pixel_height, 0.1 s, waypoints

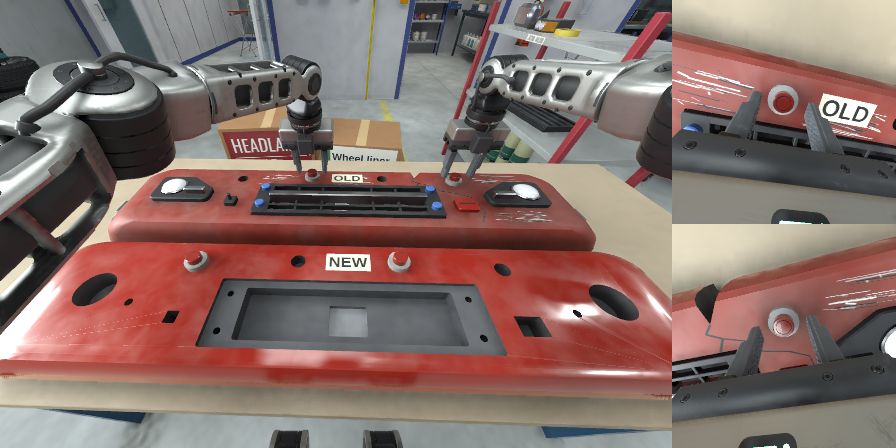R 301 316 497, 0 100 5, 100 0 -2, 53. L -61 314 514, 1 98 20, 100 0 -3, 53. Base. Head 0 45. Camera 347, 0 71 71, 100 0 0

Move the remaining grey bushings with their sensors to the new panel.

R456173024500500500500 L311169026496500500500 B500500500 E500498
